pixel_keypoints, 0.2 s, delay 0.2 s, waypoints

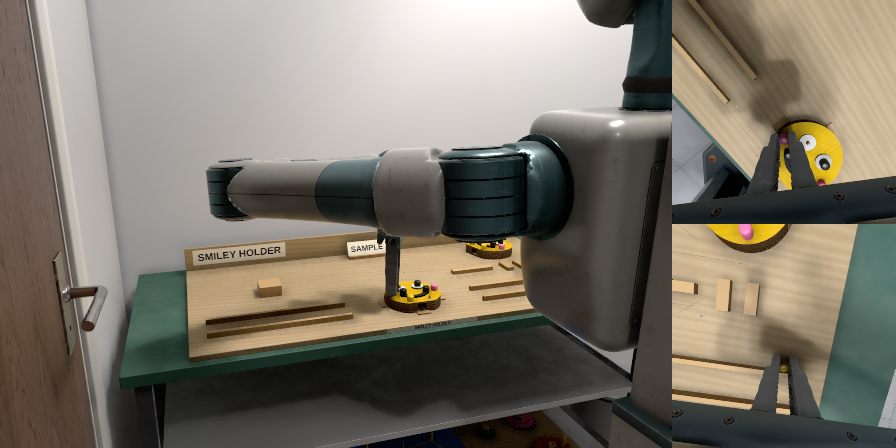R 553 108 1346, 1 96 28, 96 -8 25, 13. L 121 137 1188, 0 96 28, 26 -27 93, 13. Base. Camera 1334, -1 -96 -28

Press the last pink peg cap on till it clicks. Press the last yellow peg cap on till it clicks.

R728494501720565502726564499 L556517502556590505552602497 B500500500
